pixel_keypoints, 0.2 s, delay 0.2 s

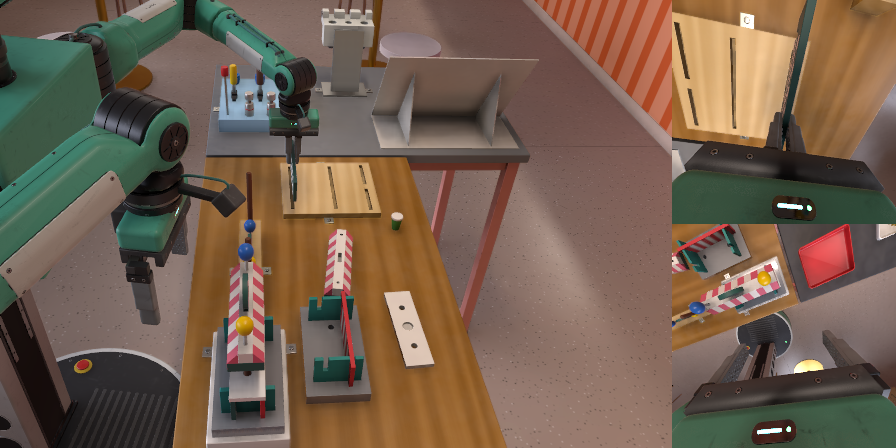R -208 66 735, -7 77 63, -8 63 -77, 110. L -103 -157 1429, -7 77 64, -99 1 -12, 6. Base. Camera 890, 7 -77 -63

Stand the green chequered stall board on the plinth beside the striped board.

R319465500346528500314640500 L464357430458427434466427434 B500500500
